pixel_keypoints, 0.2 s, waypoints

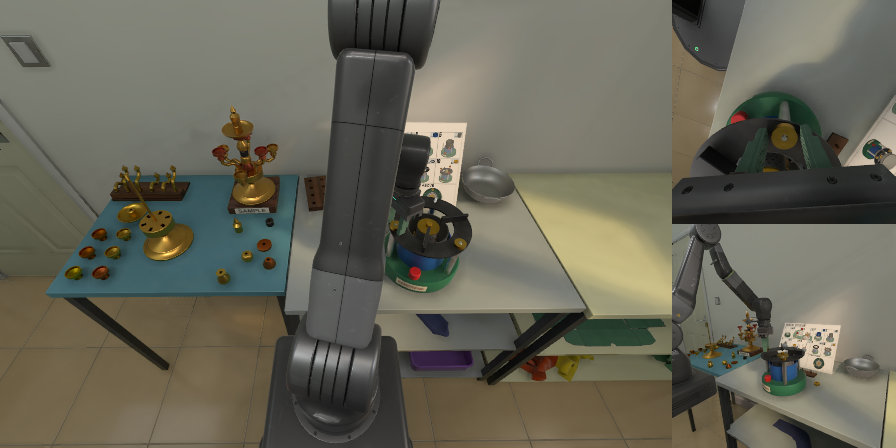R 158 1 808, 0 67 74, -48 -66 59, 38. Base. Head 0 48. Camera 1575, 0 -67 -74

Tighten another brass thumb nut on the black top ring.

R566448499567508503550490496 B500500500 E500499
